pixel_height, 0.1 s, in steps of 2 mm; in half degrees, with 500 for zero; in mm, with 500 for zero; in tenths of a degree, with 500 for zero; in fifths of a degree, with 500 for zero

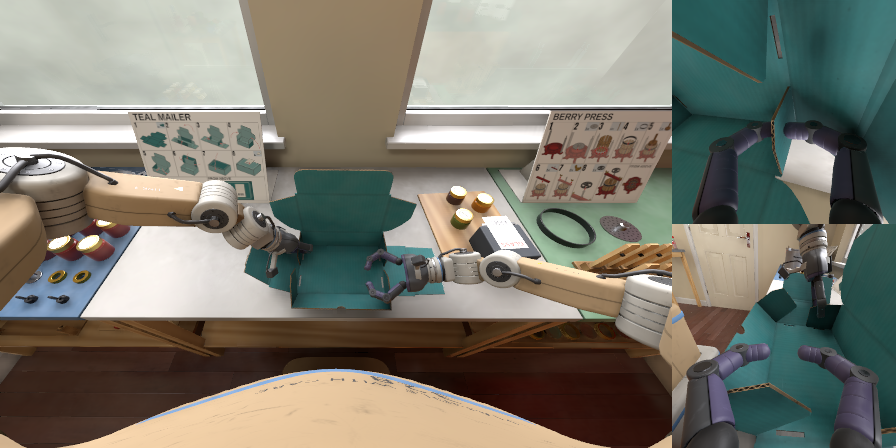R 72 523 245, -97 22 1, -1 -9 100, 29, tips 0 -23 130, 0 22 131. L -104 566 344, 32 89 31, -94 29 16, 0, tips 0 8 126, 0 -8 131. Base. Head 0 52. Camera 1403, 0 79 62, 100 0 0

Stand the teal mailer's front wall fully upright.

R363268440490500500501t500500500i500500500 L300252416499500500500t500491497i500522485 B500500500 E501500
